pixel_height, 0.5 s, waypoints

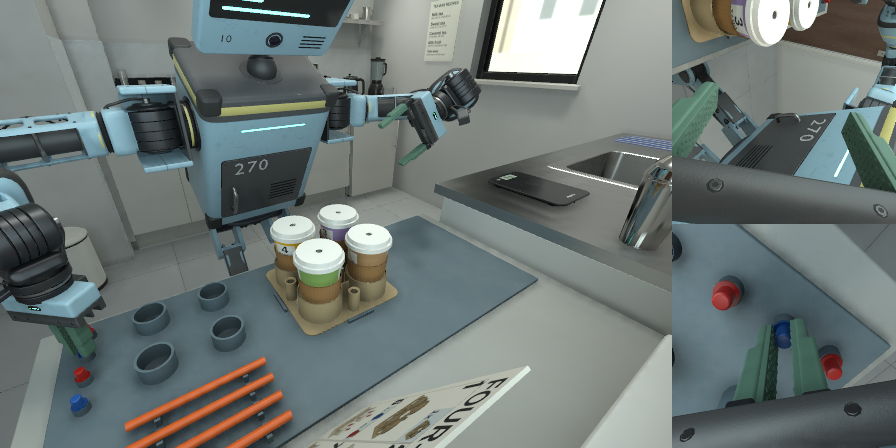R -410 409 332, 0 100 0, -99 0 13, 12. L 140 170 715, -77 54 -35, -54 -84 -10, 97. Base. Camera 446, 0 48 88, 100 -1 0

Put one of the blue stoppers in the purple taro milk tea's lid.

R070326080500500500495 L393142276500500500499 B500500500
